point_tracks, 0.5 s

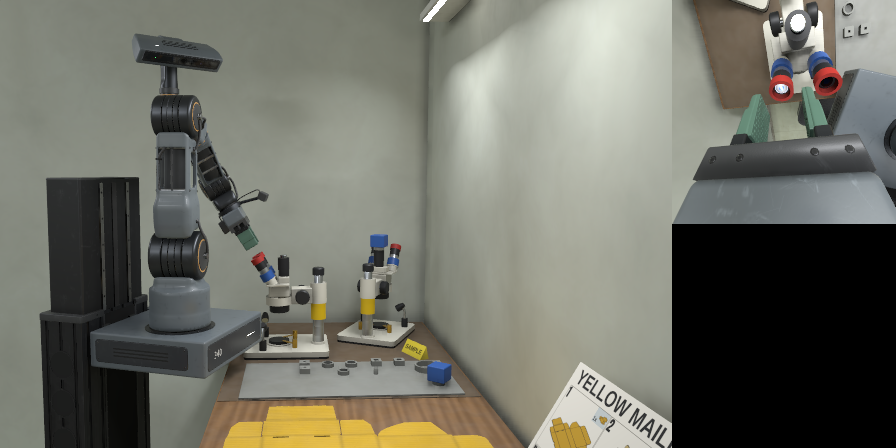R -239 52 1701, 51 85 13, 9 9 -99, 42. Base. Camera 1306, 1 -100 -9
0: (227.0, 205.0, 1.685)
1: (250.2, 240.3, 1.732)
2: (249.2, 243.0, 1.670)
base: (0.000, 0.000, 0.000)

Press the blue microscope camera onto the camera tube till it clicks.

0: (257.2, 202.2, 1.631)
1: (277.8, 241.1, 1.676)
2: (273.6, 244.5, 1.600)
